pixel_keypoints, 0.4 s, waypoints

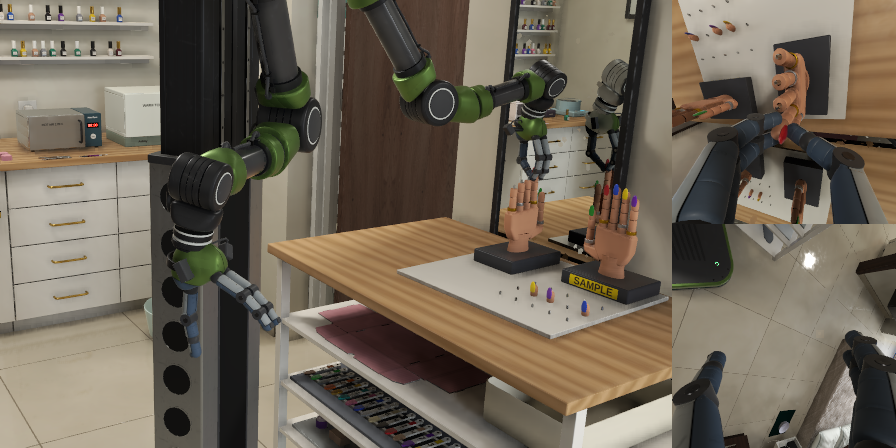R -159 166 1233, 43 90 5, 82 -36 -44, 126, tips 0 -75 146, 12 74 147, -12 74 147. L 493 -124 2031, 8 100 2, -42 1 91, 4, tips 0 11 144, 12 -11 146, -12 -10 146. Base. Camera 637, 4 -96 -27

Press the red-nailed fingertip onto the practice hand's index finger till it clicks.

R360555500 L692352500691425502700423498t500505500i500495500m500495500 B500500500
